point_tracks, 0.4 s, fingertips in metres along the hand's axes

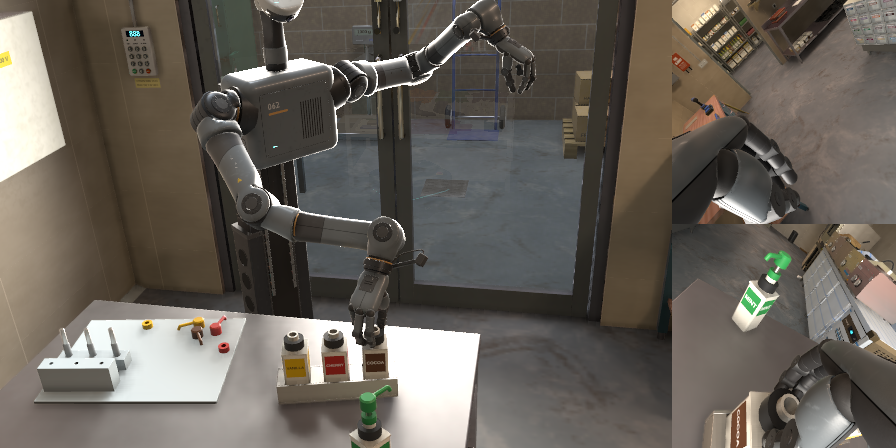R 84 243 1524, 8 90 43, -53 40 -74, 36, tips 16 20 123, 26 72 125, 6 73 124, -13 42 57. L 501 -377 1919, 7 90 44, -87 -16 46, 5, tips 17 -36 124, 24 -57 125, 6 -57 125, -13 -40 67. Base. Camera 1906, -7 -90 -43
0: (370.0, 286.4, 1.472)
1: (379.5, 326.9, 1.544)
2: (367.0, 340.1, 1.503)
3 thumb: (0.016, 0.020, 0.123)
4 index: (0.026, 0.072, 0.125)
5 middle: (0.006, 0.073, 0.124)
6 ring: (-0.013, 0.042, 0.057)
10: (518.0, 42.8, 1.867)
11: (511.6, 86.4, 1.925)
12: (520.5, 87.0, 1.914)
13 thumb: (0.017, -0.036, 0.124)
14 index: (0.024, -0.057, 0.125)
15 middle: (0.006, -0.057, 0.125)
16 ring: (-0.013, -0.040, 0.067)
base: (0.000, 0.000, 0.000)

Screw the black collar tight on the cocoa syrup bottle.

0: (370.0, 286.4, 1.472)
1: (377.9, 328.7, 1.539)
2: (367.7, 338.1, 1.510)
3 thumb: (0.021, 0.047, 0.115)
4 index: (0.025, 0.057, 0.121)
5 middle: (0.006, 0.060, 0.120)
10: (517.6, 42.7, 1.866)
11: (511.2, 86.3, 1.925)
12: (520.1, 86.9, 1.913)
15 middle: (0.006, -0.058, 0.125)
16 ring: (-0.013, -0.041, 0.067)
